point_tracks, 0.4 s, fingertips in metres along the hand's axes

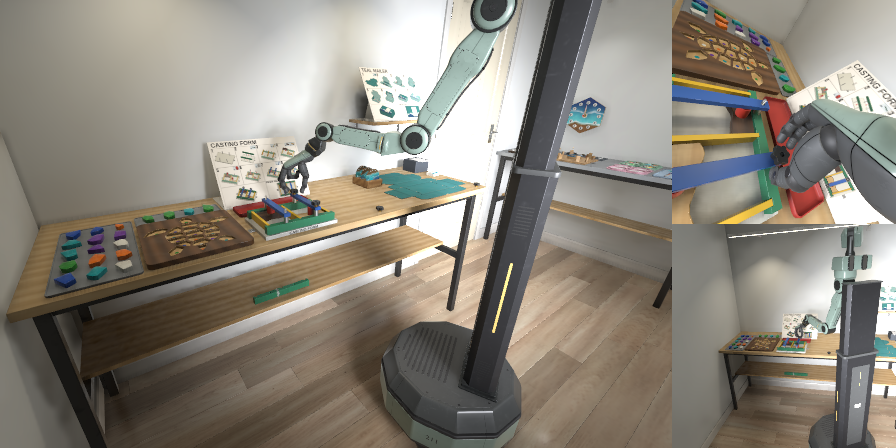R -172 -145 1308, -4 92 40, -99 -7 7, 42, tips 19 26 148, 31 87 150, 8 87 150, -14 48 80. Base. Camera 488, 1 -92 -39
0: (293.0, 158.8, 1.261)
1: (300.8, 188.3, 1.306)
2: (285.9, 187.3, 1.311)
3 thumb: (0.019, 0.026, 0.148)
4 index: (0.031, 0.087, 0.150)
5 middle: (0.008, 0.087, 0.150)
6 ring: (-0.014, 0.048, 0.080)
base: (0.000, 0.000, 0.000)

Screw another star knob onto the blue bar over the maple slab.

0: (293.0, 159.2, 1.261)
1: (300.0, 188.7, 1.306)
2: (286.7, 187.8, 1.310)
3 thumb: (0.019, 0.030, 0.148)
4 index: (0.031, 0.082, 0.150)
5 middle: (0.008, 0.083, 0.150)
6 ring: (-0.014, 0.048, 0.079)
